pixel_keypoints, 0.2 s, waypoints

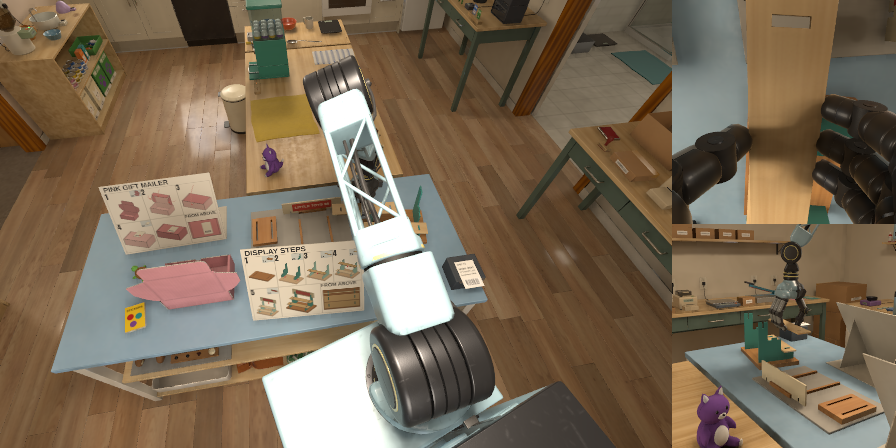R 108 -69 1328, 1 58 81, -5 -81 58, 50, tips 0 -38 175, 30 36 178, 0 36 178, -30 36 178. Camera 1215, 0 -59 -80

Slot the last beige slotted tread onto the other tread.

R551445513548483516546467509t500522494i500487497m500487497r500487497
